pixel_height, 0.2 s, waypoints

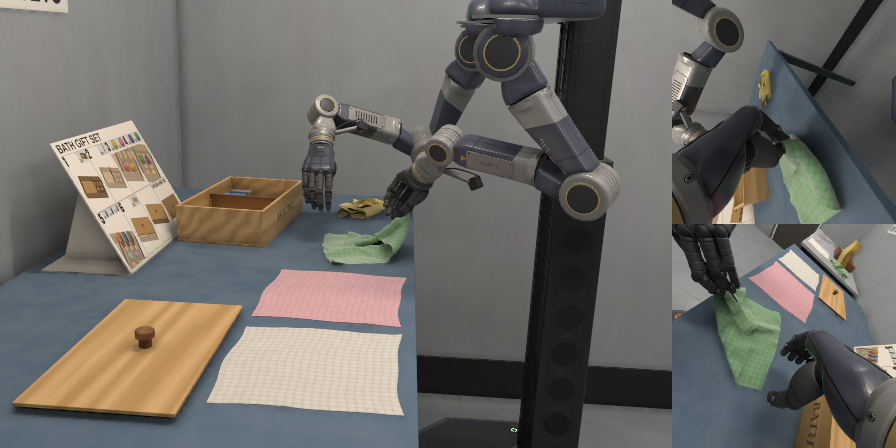R -14 383 1665, 6 100 -1, -9 -1 -100, 61, tips 15 9 125, 21 85 126, 3 85 126, -12 85 121, -27 87 109. L 153 395 1553, -49 87 5, -10 0 -100, 0, tips 10 -54 118, 22 -47 124, 4 -61 124, -13 -51 122, -27 -53 109. Base. Camera 475, 0 26 97, 100 -2 0

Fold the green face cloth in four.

R325205085493500501501t500499500i501500500m500500500r500500500l500500500 L402222070500500498500t509482489i497517492m500506498r500500500l500500500 B500500500
